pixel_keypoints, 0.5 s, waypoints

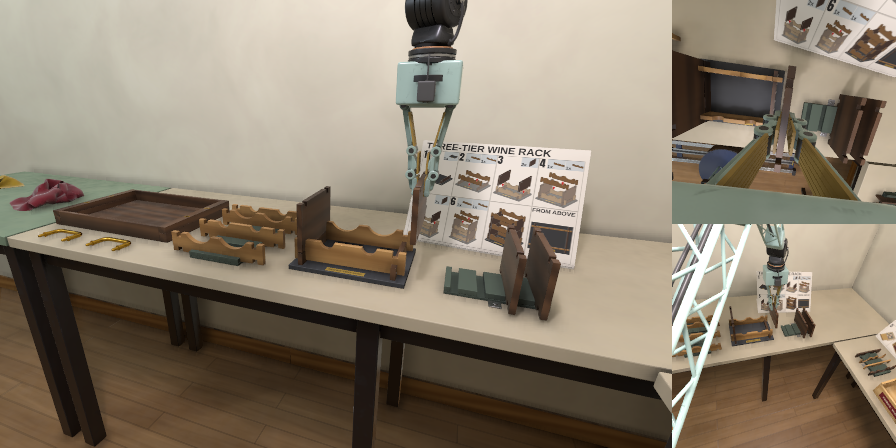R 184 -85 764, 0 94 33, 94 11 -31, 11. Base. Camera 377, 1 -94 -33

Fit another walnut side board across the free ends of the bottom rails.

R571369534563450530572452535 B500500500
